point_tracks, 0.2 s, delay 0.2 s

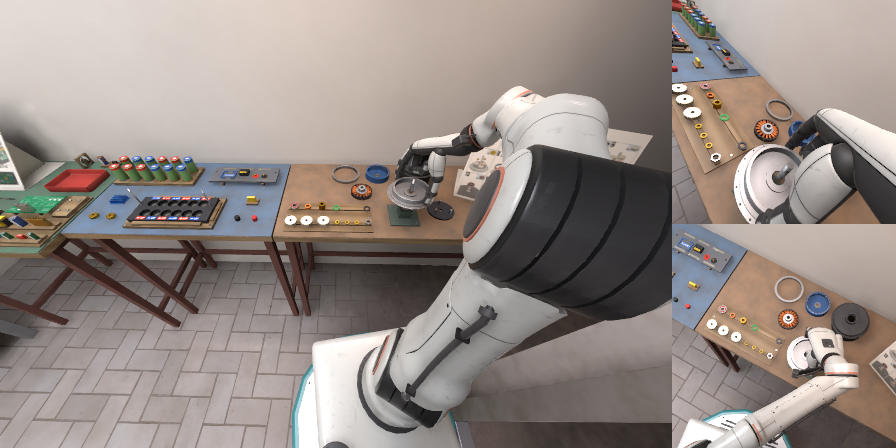R 235 -115 691, -17 72 67, -47 -66 59, 75, tips 21 2 177, 21 131 178, 9 64 89, -14 61 80, -31 59 72. Base. Head -9 49. Camera 1415, 0 -66 -75
0: (428.6, 149.1, 0.611)
1: (422.0, 194.8, 0.663)
2: (401.4, 177.6, 0.719)
3: (0.021, 0.002, 0.177)
4: (0.021, 0.131, 0.178)
5: (0.009, 0.064, 0.089)
6: (-0.014, 0.061, 0.080)
7: (-0.031, 0.059, 0.072)
base: (0.000, 0.000, 0.000)
head: (-0.151, 0.851)

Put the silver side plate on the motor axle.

0: (423.4, 164.4, 0.646)
1: (415.8, 205.0, 0.704)
2: (399.7, 190.6, 0.751)
3: (0.023, 0.038, 0.176)
4: (0.023, 0.095, 0.177)
6: (-0.014, 0.062, 0.079)
